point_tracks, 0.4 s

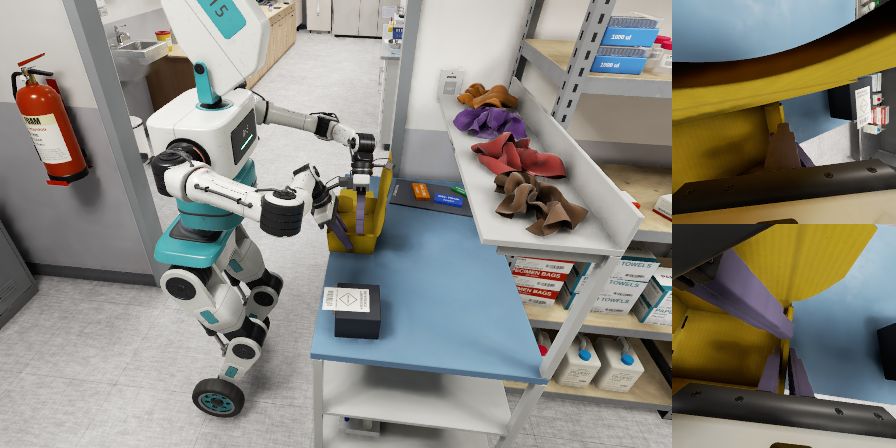R 40 59 1226, 48 74 48, -10 58 -81, 14. L 72 18 1203, -4 99 10, -9 10 -99, 0. Base. Camera 1621, 2 -81 -58
0: (329.2, 213.0, 1.169)
1: (348.3, 238.7, 1.240)
2: (347.5, 245.4, 1.213)
10: (360.5, 189.3, 1.190)
11: (358.7, 229.2, 1.193)
12: (358.9, 228.5, 1.213)
base: (0.000, 0.000, 0.000)

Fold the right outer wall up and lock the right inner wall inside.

0: (330.9, 214.8, 1.182)
1: (349.6, 241.2, 1.249)
2: (348.5, 248.5, 1.217)
10: (360.2, 191.0, 1.191)
11: (358.6, 230.8, 1.199)
12: (358.7, 229.7, 1.219)
